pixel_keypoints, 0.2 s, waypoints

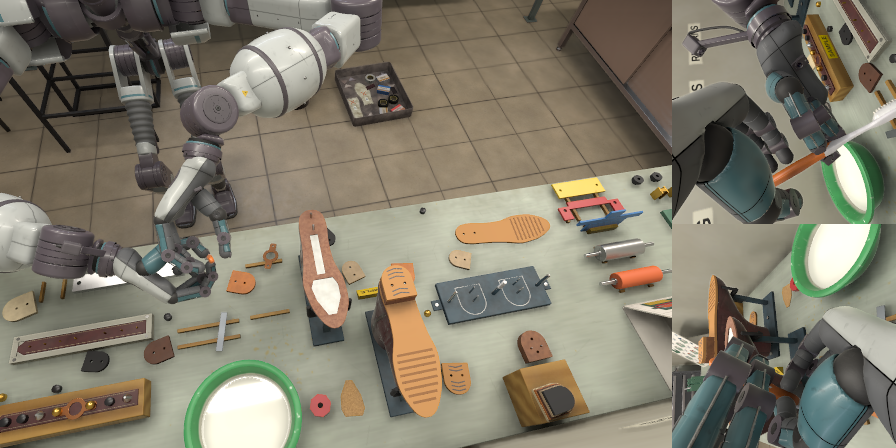R -237 64 774, 86 -41 29, 38 91 17, 0, tips 25 42 133, 27 70 135, 9 55 78. L -225 57 719, 45 88 14, 83 -47 29, 30, tips 22 -32 153, 30 -83 155, 6 -83 154. Base. Camera 909, 3 -51 -86

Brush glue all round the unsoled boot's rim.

R315590500375543501378553500t501503499i501497498m500500500 L341457500383539497365553503t500491501i501507500m500508500 B500500500
